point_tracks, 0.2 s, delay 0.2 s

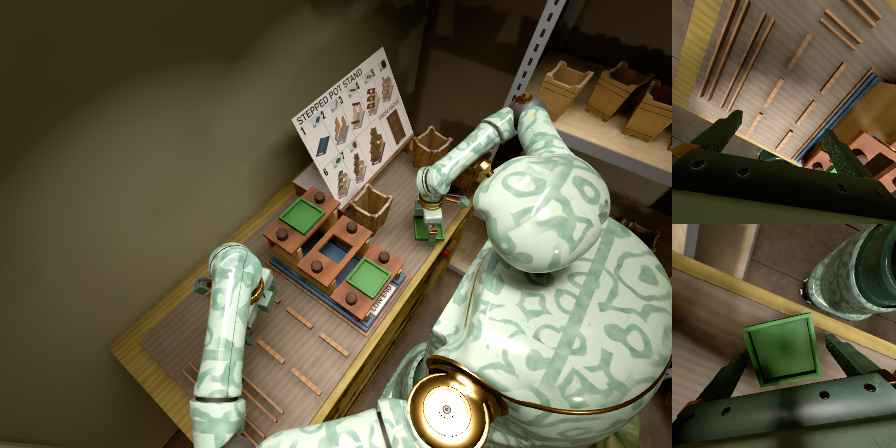R 285 8 1085, 16 57 80, -5 82 -57, 110. L -163 195 767, 3 57 82, 30 -79 54, 110. Base. Camera 1739, -3 -57 -82
0: (430.5, 201.0, 0.989)
1: (426.0, 208.6, 1.123)
2: (430.5, 243.6, 1.048)
10: (246.5, 290.0, 0.669)
11: (271.7, 286.7, 0.802)
12: (246.5, 342.4, 0.732)
base: (0.000, 0.000, 0.000)

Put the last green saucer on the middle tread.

0: (430.7, 201.7, 0.991)
1: (426.6, 214.3, 1.114)
2: (429.6, 238.5, 1.062)
